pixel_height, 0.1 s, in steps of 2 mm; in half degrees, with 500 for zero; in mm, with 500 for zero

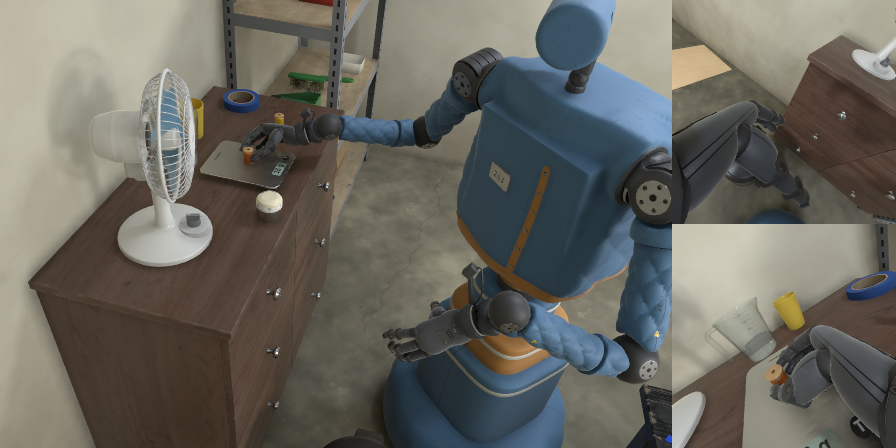R -169 856 1299, -69 42 -59, -64 3 77, 26, tips 16 23 124, 25 65 125, 6 65 124, -13 41 59. L 221 891 764, -24 65 72, 78 -32 54, 96, tips 17 13 122, 29 -106 123, 6 -107 125, -18 -107 121. Camera 1722, 5 64 77, 100 -7 0

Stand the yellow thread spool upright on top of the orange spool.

R249151434500499500527t501487499i502515499m500516500r500499506 L412322416500500500500
